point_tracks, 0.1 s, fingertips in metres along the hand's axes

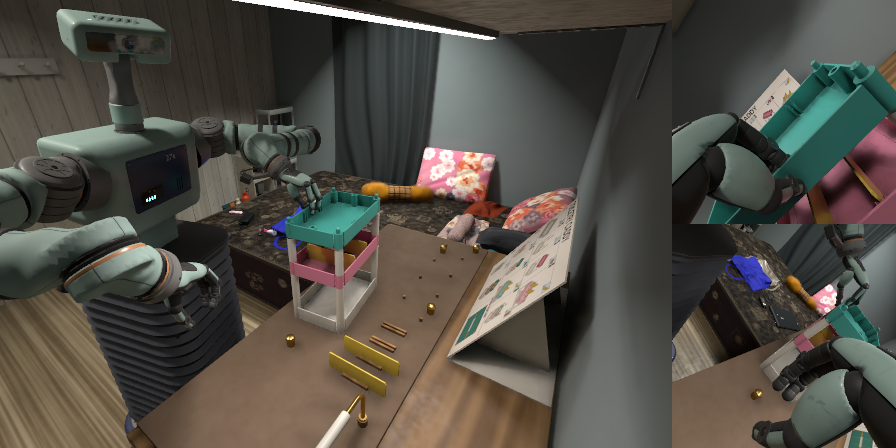R -212 136 506, 5 86 51, 30 -50 81, 30, tips 13 18 104, 18 61 105, 4 61 105. L -61 -33 794, 34 90 27, -81 13 57, 0, tips 13 -35 103, 18 -44 105, 4 -44 105. Base. Camera 1374, -2 -90 -44
0: (174.4, 247.3, 0.444)
1: (186.9, 323.2, 0.485)
2: (207.6, 299.7, 0.526)
3 thumb: (0.013, 0.018, 0.104)
4 index: (0.018, 0.061, 0.105)
5 middle: (0.004, 0.061, 0.105)
10: (291.5, 162.4, 0.762)
11: (306.7, 210.2, 0.800)
12: (313.0, 208.9, 0.789)
13 thumb: (0.013, -0.035, 0.103)
14 index: (0.018, -0.044, 0.105)
15 middle: (0.004, -0.044, 0.105)
base: (0.000, 0.000, 0.000)

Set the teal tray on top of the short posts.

0: (183.3, 250.4, 0.451)
1: (196.6, 324.0, 0.493)
2: (214.4, 303.8, 0.529)
3 thumb: (0.013, 0.023, 0.104)
4 index: (0.018, 0.058, 0.105)
5 middle: (0.004, 0.060, 0.105)
10: (291.3, 163.4, 0.764)
11: (306.5, 211.0, 0.802)
12: (312.9, 209.7, 0.790)
13 thumb: (0.014, -0.046, 0.099)
14 index: (0.017, -0.036, 0.102)
15 middle: (0.004, -0.039, 0.103)
